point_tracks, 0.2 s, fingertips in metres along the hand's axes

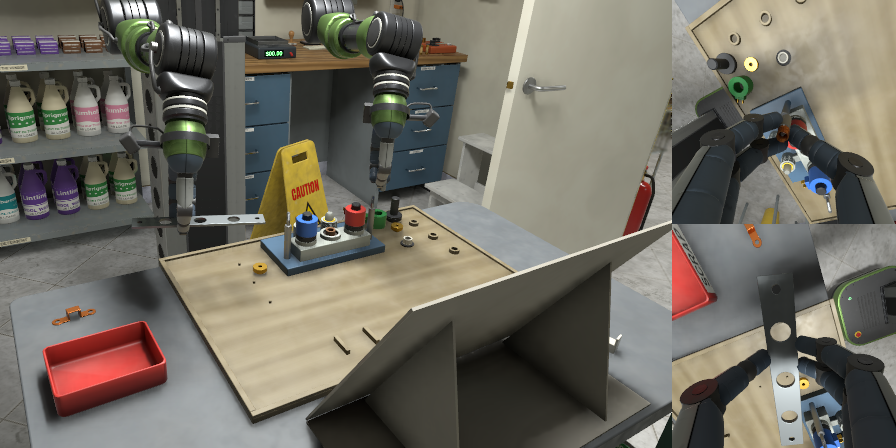R -228 -9 831, -16 86 48, -26 -50 82, 22, tips 0 -20 145, 12 19 146, -12 18 146. L 79 -84 991, -7 84 54, -2 54 -84, 0, tips 0 10 145, 12 -10 147, -12 -3 144. Base. Camera 523, 7 -89 -45
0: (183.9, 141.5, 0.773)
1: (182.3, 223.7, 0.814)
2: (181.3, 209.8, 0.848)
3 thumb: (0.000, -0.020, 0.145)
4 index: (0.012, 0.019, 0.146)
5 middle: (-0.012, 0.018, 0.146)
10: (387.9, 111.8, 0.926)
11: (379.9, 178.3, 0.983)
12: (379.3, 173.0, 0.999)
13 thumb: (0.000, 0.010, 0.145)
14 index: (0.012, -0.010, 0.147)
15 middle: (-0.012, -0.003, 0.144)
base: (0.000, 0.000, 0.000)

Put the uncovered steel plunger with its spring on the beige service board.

0: (184.0, 141.1, 0.773)
1: (182.2, 220.9, 0.820)
2: (181.6, 211.9, 0.842)
3 thumb: (0.000, 0.002, 0.135)
4 index: (0.012, 0.002, 0.139)
5 middle: (-0.012, 0.000, 0.139)
10: (419.3, 122.2, 0.962)
11: (410.0, 185.7, 1.018)
12: (408.9, 180.4, 1.035)
13 thumb: (0.000, 0.004, 0.142)
14 index: (0.012, 0.000, 0.143)
15 middle: (-0.012, -0.002, 0.144)
